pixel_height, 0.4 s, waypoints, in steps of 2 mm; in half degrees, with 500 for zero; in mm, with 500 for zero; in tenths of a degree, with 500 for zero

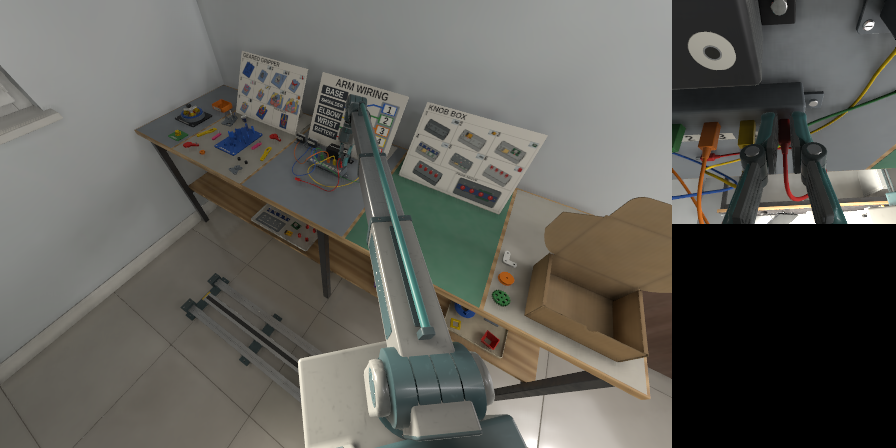R 29 710 885, -22 90 -38, 84 -2 -54, 10. Base. Camera 1561, 0 79 61, 100 0 0

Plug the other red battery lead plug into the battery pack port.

R342161426500500500515 B500500500
